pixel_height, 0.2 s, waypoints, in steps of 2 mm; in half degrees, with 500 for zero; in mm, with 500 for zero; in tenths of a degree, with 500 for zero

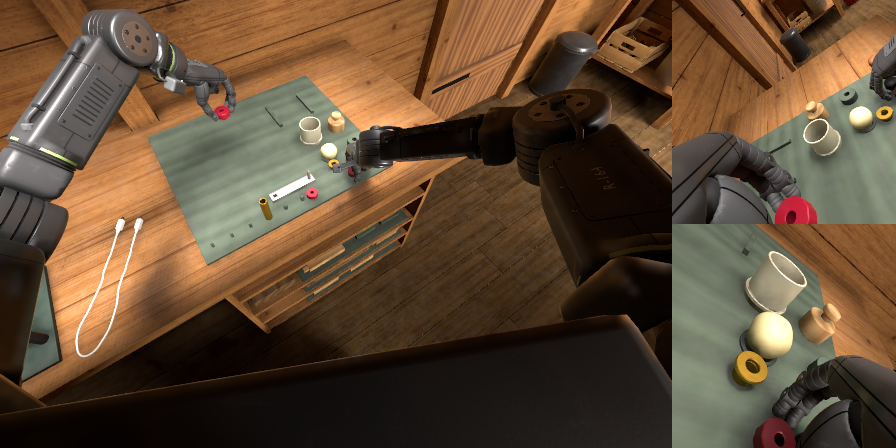R 48 602 507, 0 100 0, -20 0 98, 40, tips 13 13 105, 19 65 106, 5 66 105, -8 33 56, -17 33 50. L -235 405 502, 0 100 -1, -61 -1 -79, 23, tips 14 -20 104, 20 -56 106, 5 -56 105, -9 -36 47, -18 -35 43. Base. Camera 1447, 0 87 50, 100 0 0

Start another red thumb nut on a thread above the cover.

R353170422500500500490t500505500i500494500m500495500r500500500l500500500 L221109521500500500485t501491498i499506499m500504499r500501500l500500500 B500500500
